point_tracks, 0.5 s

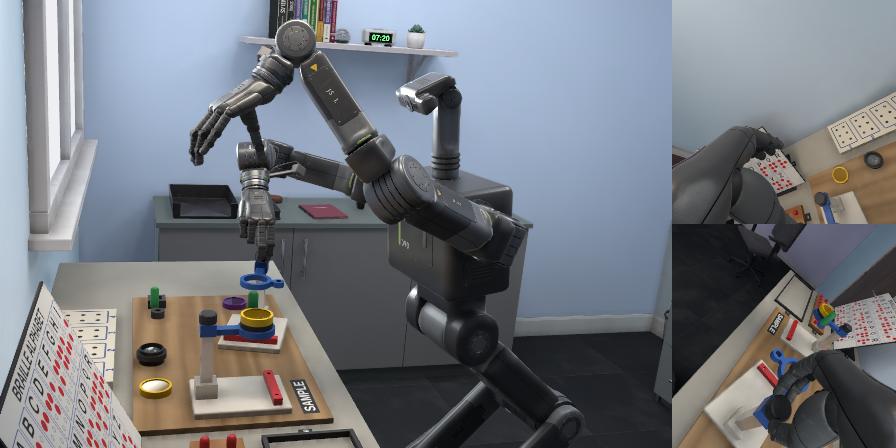R -161 63 1642, -8 96 26, 23 27 -93, 23, tips 13 27 124, 24 64 125, 6 65 125, -10 43 56, -22 42 51. L -183 -116 1288, -7 97 25, 91 -4 42, 96, tips 15 12 123, 21 -106 124, 4 -106 125, -13 -107 122, -28 -104 102. Base. Camera 669, 7 -97 -25
0: (264.4, 198.8, 1.611)
1: (260.0, 249.0, 1.662)
2: (262.7, 255.0, 1.622)
3: (0.013, 0.027, 0.124)
4: (0.024, 0.064, 0.125)
5: (0.006, 0.065, 0.125)
6: (-0.010, 0.043, 0.056)
7: (-0.022, 0.042, 0.051)
10: (231.3, 84.8, 1.258)
11: (260.6, 155.3, 1.312)
12: (195.4, 155.6, 1.264)
13: (0.015, 0.012, 0.123)
14: (0.021, -0.106, 0.124)
15: (0.004, -0.106, 0.125)
16: (-0.013, -0.107, 0.122)
17: (-0.028, -0.104, 0.102)
base: (0.000, 0.000, 0.000)

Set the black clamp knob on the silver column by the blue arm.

0: (263.8, 198.7, 1.611)
1: (265.7, 250.8, 1.653)
2: (256.6, 253.2, 1.631)
3: (0.017, 0.039, 0.121)
4: (0.023, 0.058, 0.123)
5: (0.006, 0.061, 0.124)
6: (-0.011, 0.042, 0.056)
7: (-0.021, 0.041, 0.051)
10: (231.0, 85.0, 1.258)
11: (260.4, 155.5, 1.312)
12: (195.2, 155.8, 1.263)
